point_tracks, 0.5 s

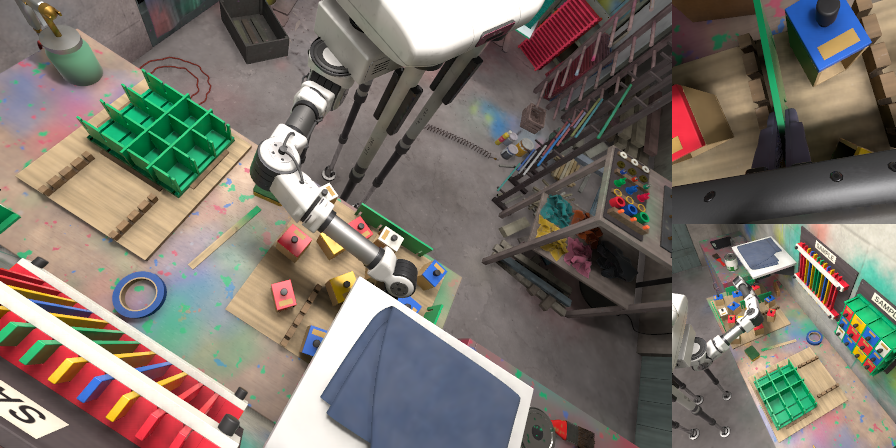R 37 267 790, -46 67 58, -81 -58 3, 5. Base. Camera 1753, 22 -35 -91
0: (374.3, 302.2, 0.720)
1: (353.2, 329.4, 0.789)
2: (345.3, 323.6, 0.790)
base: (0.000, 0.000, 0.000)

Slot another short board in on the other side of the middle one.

0: (373.4, 294.3, 0.676)
1: (355.7, 326.4, 0.743)
2: (348.6, 321.6, 0.746)
